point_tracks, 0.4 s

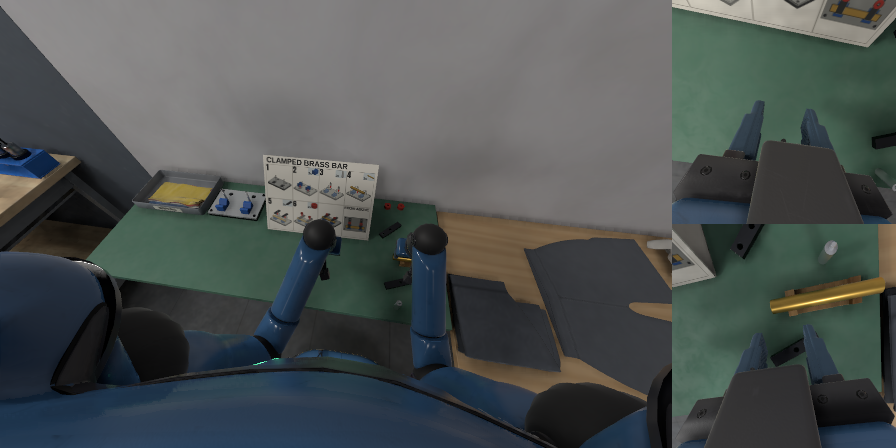R 226 102 734, 5 30 95, 99 13 -9, 45. L -28 86 746, 5 27 96, 99 12 -8, 46. Base. Head 9 54. Camera 1621, 0 -58 -81
0: (414.9, 247.0, 0.619)
1: (394.1, 252.7, 0.737)
2: (414.1, 255.5, 0.731)
10: (323.0, 242.2, 0.630)
11: (336.3, 250.2, 0.743)
12: (316.8, 247.7, 0.749)
base: (0.000, 0.000, 0.000)
head: (0.150, 0.950)

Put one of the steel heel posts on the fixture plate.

0: (427.3, 230.5, 0.661)
1: (406.1, 242.2, 0.774)
2: (424.4, 245.1, 0.767)
10: (323.2, 242.1, 0.631)
11: (336.4, 250.2, 0.744)
12: (317.0, 247.7, 0.749)
